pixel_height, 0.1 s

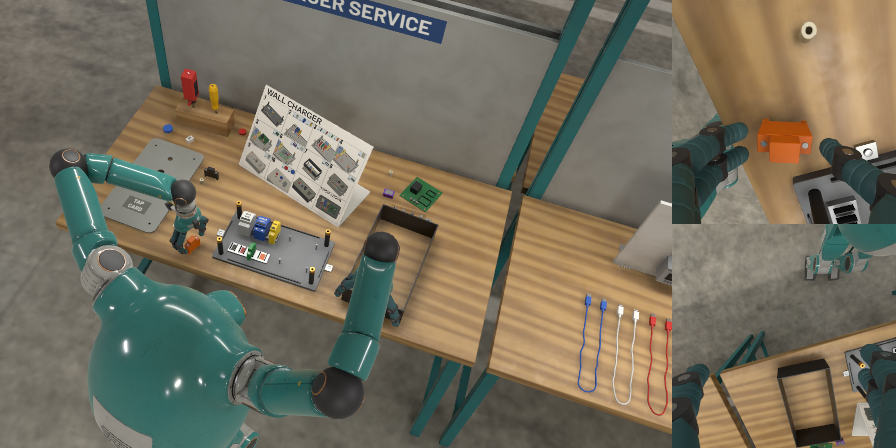R 179 1323 717, 0 100 0, -84 0 54, 126, tips 0 -75 146, 12 74 147, -12 74 147. L -309 1689 1114, 0 100 -1, 63 0 78, 61, tips 0 40 145, 12 -39 147, -12 -39 147. Base. Camera 1737, 6 81 58, 100 -8 0

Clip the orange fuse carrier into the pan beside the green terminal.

R367304414 L191241039500500500499t500500500i500500500m500500500 B500500500
